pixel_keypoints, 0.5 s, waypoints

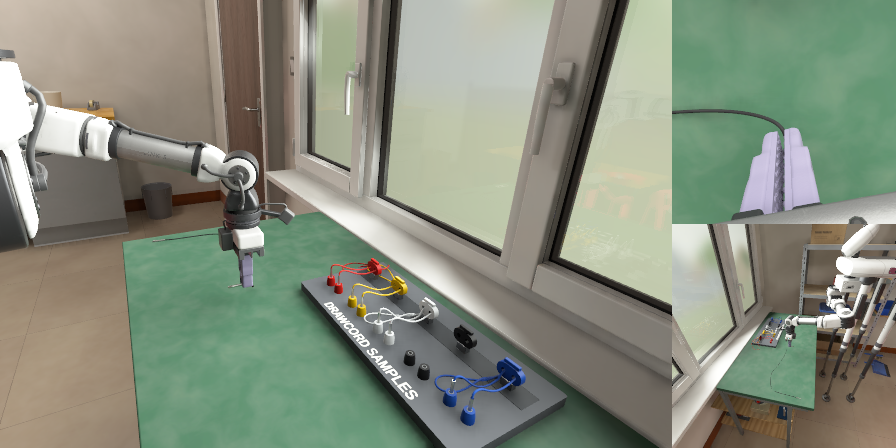R -181 112 775, -4 93 37, 45 34 -82, 4. Base. Camera 452, 3 -93 -37

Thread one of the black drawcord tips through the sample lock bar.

R454528372454615377457623382 B500500500
